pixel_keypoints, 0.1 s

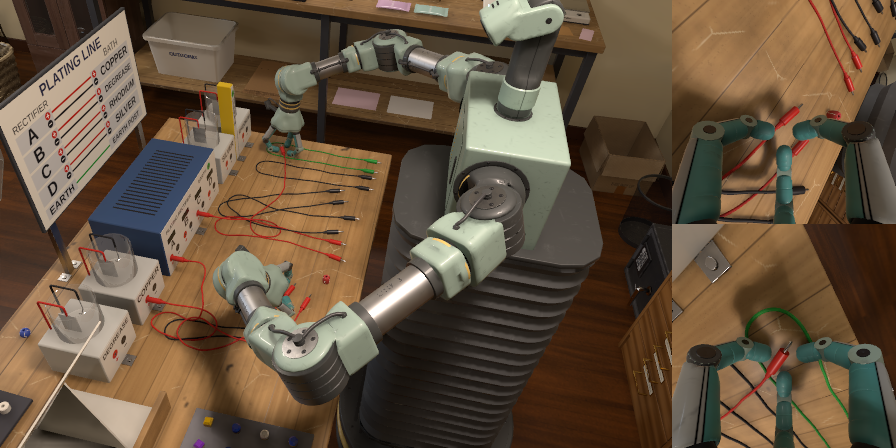R -156 -219 1646, -16 73 66, 95 -6 29, 31, tips 0 -24 133, 20 12 132, -20 12 132. L -119 153 1218, 24 24 94, 42 -90 12, 23, tips 0 19 132, 17 -10 133, -17 -10 132. Base. Camera 1829, 6 -72 -69

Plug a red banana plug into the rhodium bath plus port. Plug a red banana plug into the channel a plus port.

R452340501442392502455391500t500506499i496498500m504497500 L426590500450588500442614500t500500501i501500500m500500500 B500500500
